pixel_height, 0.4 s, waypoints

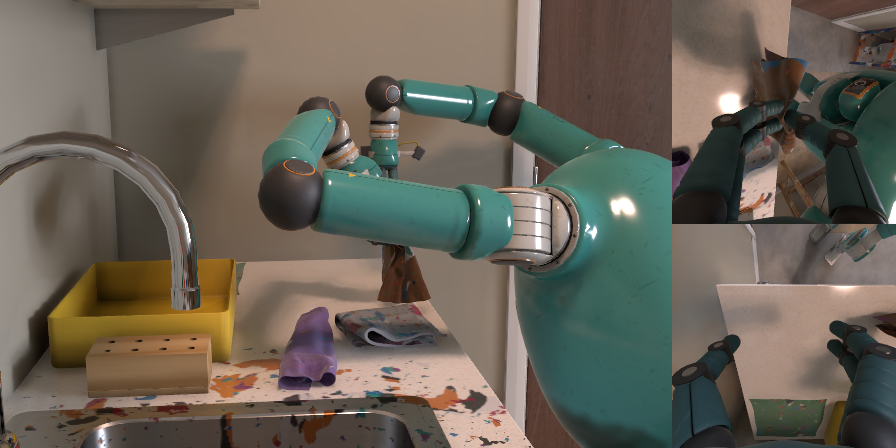R 95 285 1654, 1 100 -1, 14 -1 -99, 99, tips 0 -59 146, 12 57 147, -12 58 147. L 89 283 1407, 51 86 6, 85 -51 10, 0, tips 0 8 144, 12 -8 145, -12 -8 145. Base. Camera 412, 0 18 98, 100 1 0

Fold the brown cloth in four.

R383210127500500500501t500500500i500500500m500500500 L384246107501499495500t500494497i500505499m500505498 B500500500
